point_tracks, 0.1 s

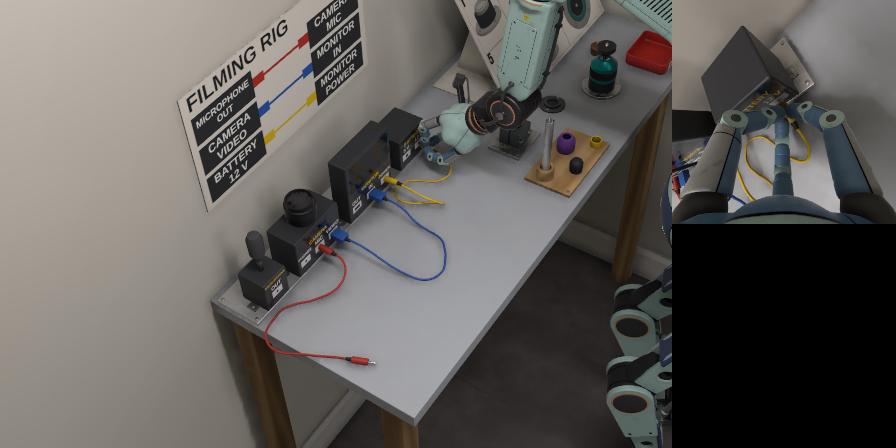R 182 -156 1860, -50 22 84, 80 49 35, 3, tips 0 -7 143, 9 5 145, -11 3 145. Base. Camera 1309, -9 -68 -73
0: (466.2, 124.5, 1.760)
1: (423.7, 140.2, 1.856)
2: (432.8, 146.4, 1.864)
3: (0.000, -0.007, 0.143)
4: (0.009, 0.005, 0.145)
5: (-0.011, 0.003, 0.145)
base: (0.000, 0.000, 0.000)

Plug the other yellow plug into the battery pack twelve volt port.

0: (467.5, 125.4, 1.761)
1: (422.1, 138.4, 1.855)
2: (434.6, 147.6, 1.867)
3: (0.000, -0.017, 0.146)
4: (0.014, 0.008, 0.146)
5: (-0.015, 0.009, 0.145)
